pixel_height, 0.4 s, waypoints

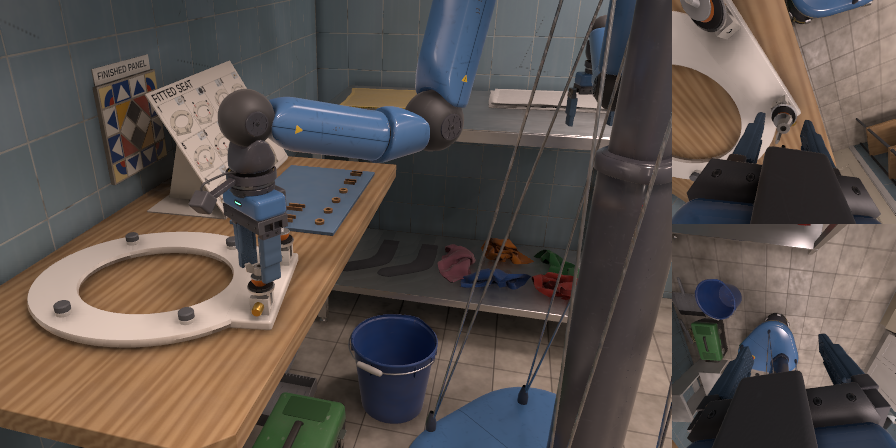R 657 397 1471, 0 100 0, 100 0 -1, 94. L -121 414 748, 0 100 0, 64 0 -77, 52. Base. Camera 509, -1 42 91, 100 2 0

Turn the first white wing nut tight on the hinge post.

R589120112 L259265094500454500500 B500500500
